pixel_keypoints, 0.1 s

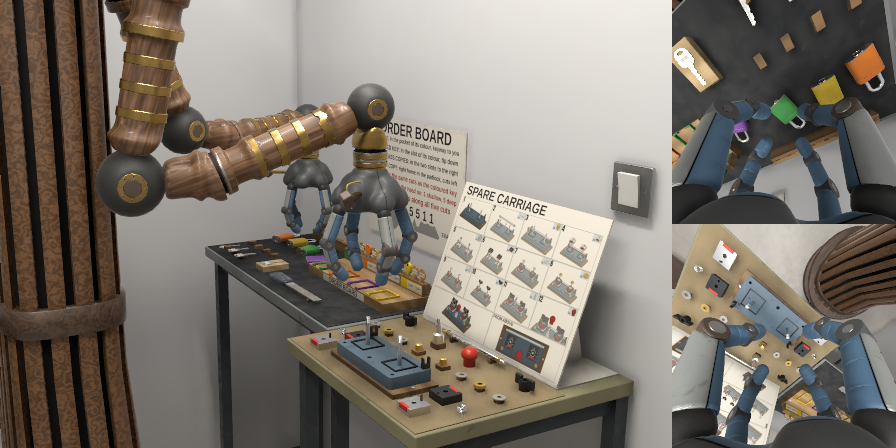R 59 78 1489, 0 97 23, -38 -21 90, 78, tips 0 -49 179, 49 0 179, 0 48 179, -48 0 179. L -74 2 2267, 0 97 23, -67 -17 72, 60, tips 0 40 179, 39 0 179, 0 -39 179, -40 0 179. Base. Camera 598, 0 -97 -23

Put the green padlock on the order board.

R532465500545576498520553502t500500500i500500500m500500500r500500500 L471437501463500499480506502t500500500i500500500m500500500r500500500 B500500500
